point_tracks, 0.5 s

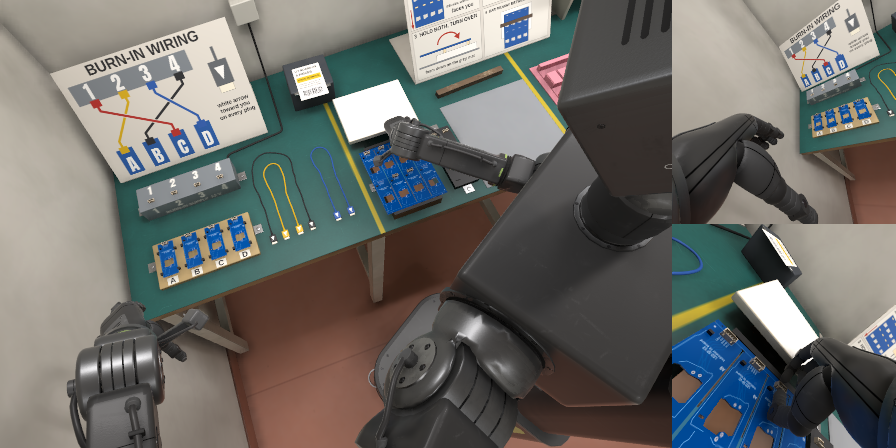R 155 -210 1083, 23 26 94, -31 -89 33, 5, tips 15 26 90, 16 50 91, 5 38 54, -9 35 48, -18 35 44. L -253 154 596, 9 41 91, 76 56 -33, 81, tips 13 10 103, 18 -89 104, 3 -90 105, -11 -90 102, -24 -88 86. Base. Camera 1738, -9 -41 -91
0: (390.1, 118.8, 0.970)
1: (396.8, 145.9, 1.079)
2: (393.4, 137.9, 1.087)
3: (0.015, 0.026, 0.090)
4: (0.016, 0.050, 0.091)
5: (0.005, 0.038, 0.054)
6: (-0.009, 0.035, 0.048)
7: (-0.018, 0.035, 0.044)
10: (107.9, 313.4, 0.487)
11: (179.6, 355.1, 0.579)
12: (136.0, 309.1, 0.613)
13: (0.013, 0.010, 0.103)
14: (0.018, -0.089, 0.104)
15: (0.003, -0.090, 0.105)
16: (-0.011, -0.090, 0.102)
17: (-0.024, -0.088, 0.086)
base: (0.000, 0.000, 0.000)

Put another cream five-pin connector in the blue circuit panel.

0: (420.9, 124.5, 0.930)
1: (421.5, 154.1, 1.038)
2: (417.6, 146.0, 1.046)
3: (0.015, 0.027, 0.090)
4: (0.015, 0.052, 0.091)
5: (0.005, 0.037, 0.062)
6: (-0.009, 0.034, 0.052)
7: (-0.018, 0.034, 0.047)
10: (108.0, 313.6, 0.487)
11: (179.6, 355.3, 0.579)
12: (135.9, 309.2, 0.612)
